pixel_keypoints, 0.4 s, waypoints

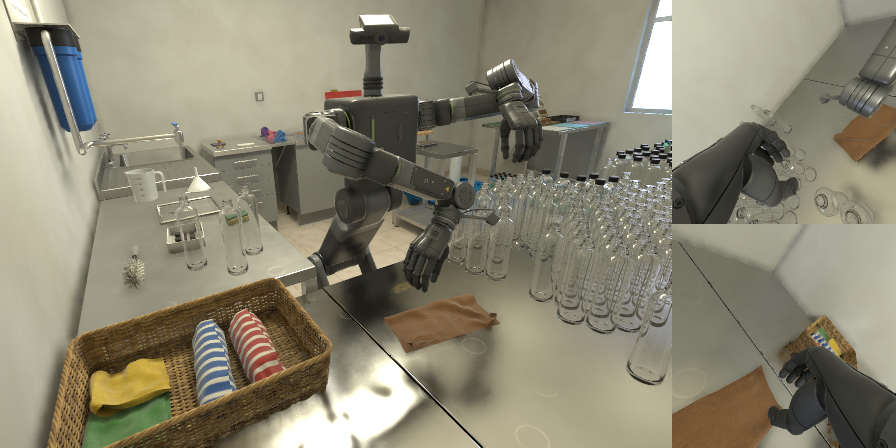R 225 140 866, -8 93 35, -65 22 -73, 44, tips 15 18 124, 21 76 125, 4 76 126, -13 77 122, -27 79 109. L 466 -181 948, 4 93 38, -17 -37 92, 31, tips 15 -24 124, 21 -70 125, 4 -70 125, -12 -70 122, -28 -72 109. Base. Camera 604, -4 -92 -38

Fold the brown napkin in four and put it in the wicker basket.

R611529532608589528590597536t500499500i500501500m500501500r500501500l500501500 L685326516673393512683398520t500500500i500500500m500500500r500500500l500500500 B500500500
